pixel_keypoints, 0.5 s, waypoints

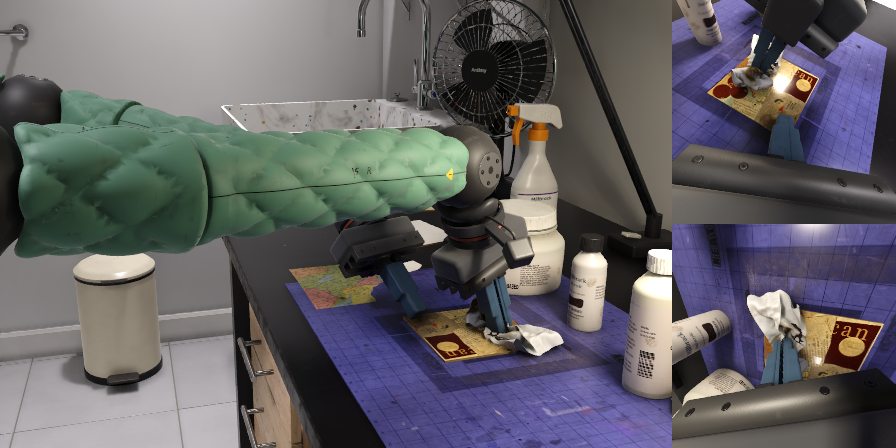R 195 115 886, 30 85 43, -77 48 -41, 2. L 99 104 931, 46 78 -41, -80 18 -57, 0. Camera 1144, -1 -96 -28

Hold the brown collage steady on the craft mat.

R645520493672641492661652494 L531515500571631501583625501
